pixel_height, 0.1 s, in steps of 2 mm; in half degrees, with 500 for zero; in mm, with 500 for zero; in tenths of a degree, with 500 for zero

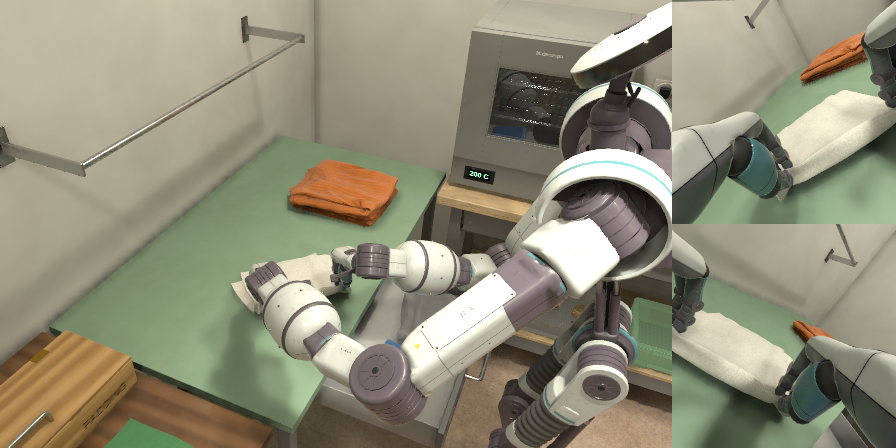R 31 1082 1258, -7 98 19, -32 -21 93, 0, tips 18 49 152, 29 66 156, 5 57 153. L -179 1085 1190, -6 98 20, 31 21 -93, 1, tips 22 -46 153, 30 -68 155, 6 -68 155. Base. Camera 1938, 1 57 82, 100 -1 0

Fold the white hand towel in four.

R341286423500500500501t507525490i499477490m501495497 L266303421500500500499t503471488i499520491m501510495 B500500500
